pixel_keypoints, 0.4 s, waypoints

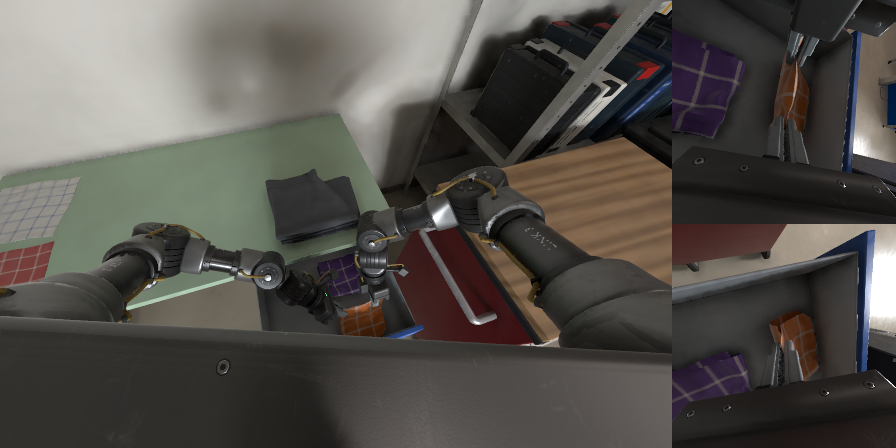R 122 245 747, 11 79 60, 27 55 -79, 4. L 20 272 727, 62 53 58, 27 55 -79, 4. Base. Head 3 58. Camera 1513, 0 -53 -85

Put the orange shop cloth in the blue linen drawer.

R532570540532601541535613532 L479601542504624544502618533 B500500500 E499500
